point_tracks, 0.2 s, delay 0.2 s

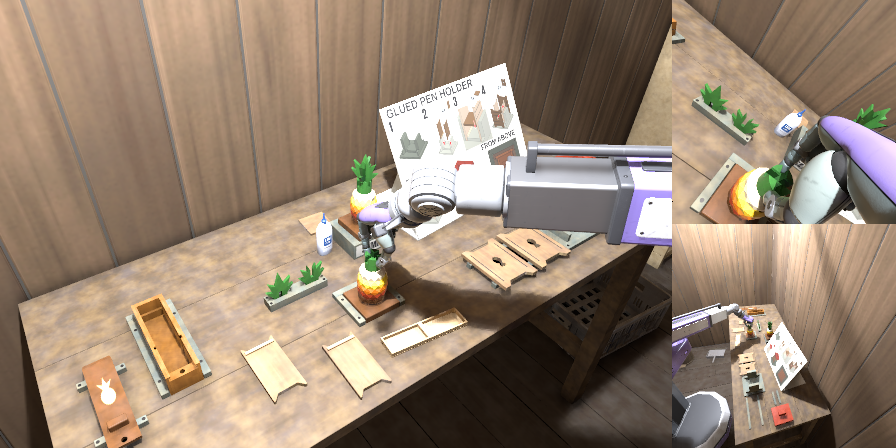R 69 57 953, 0 80 60, -55 -50 67, 7, tips 16 27 121, 16 67 123, 7 32 71, -7 28 65, -16 31 57. Base. Camera 756, -1 -79 -62
0: (375.8, 199.8, 0.881)
1: (377.4, 258.1, 0.944)
2: (368.4, 250.0, 0.962)
3: (0.016, 0.027, 0.121)
4: (0.016, 0.067, 0.123)
5: (0.007, 0.032, 0.071)
6: (-0.007, 0.028, 0.065)
7: (-0.016, 0.031, 0.057)
base: (0.000, 0.000, 0.000)

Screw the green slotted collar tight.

0: (376.0, 200.1, 0.880)
1: (371.6, 257.3, 0.946)
2: (374.4, 250.4, 0.961)
3: (0.016, 0.041, 0.117)
4: (0.017, 0.054, 0.120)
5: (0.007, 0.032, 0.070)
6: (-0.008, 0.029, 0.063)
